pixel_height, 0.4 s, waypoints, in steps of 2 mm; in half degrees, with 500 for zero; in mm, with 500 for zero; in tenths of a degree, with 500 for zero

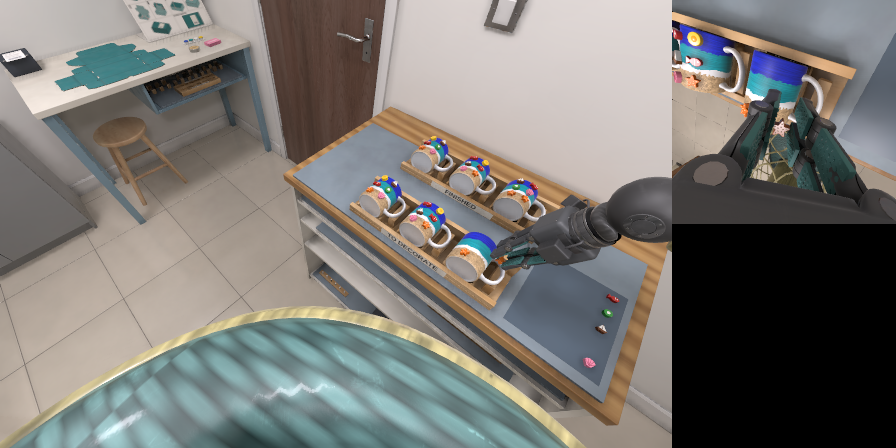R 360 493 298, -26 93 27, 67 37 -65, 19. Base. Camera 1438, 0 80 61, 100 0 0

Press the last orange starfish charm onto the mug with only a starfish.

R490254461506500507481 B500500500
